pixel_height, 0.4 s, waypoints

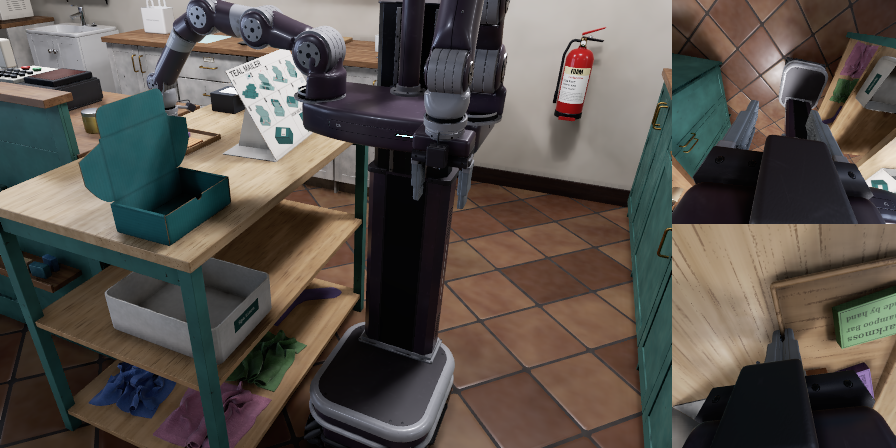R -505 582 1489, -1 100 1, -88 -1 47, 4. L 185 401 829, 5 99 9, -90 0 44, 70. Base. Camera 602, 0 49 87, 100 0 0

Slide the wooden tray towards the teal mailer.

R169163020500500500496 L439194200500500500500 B500500500
